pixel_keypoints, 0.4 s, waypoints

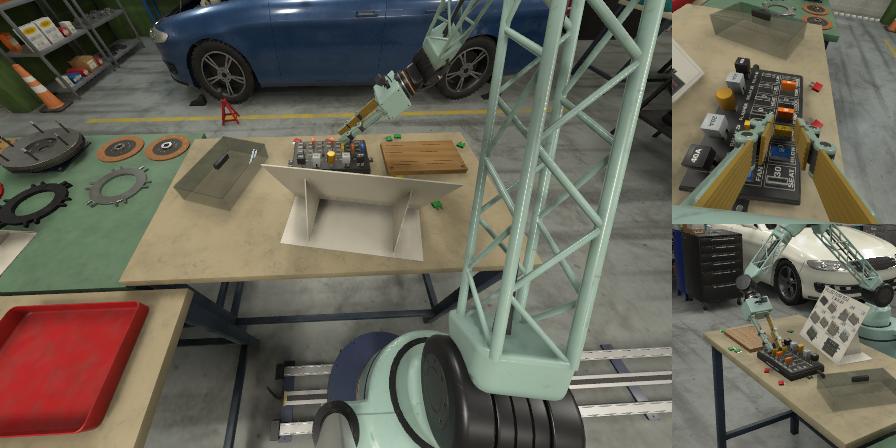R 36 -341 850, -74 42 53, -5 -82 58, 35. Camera 583, 0 -58 -82

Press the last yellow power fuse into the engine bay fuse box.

R535325482510366477508350486
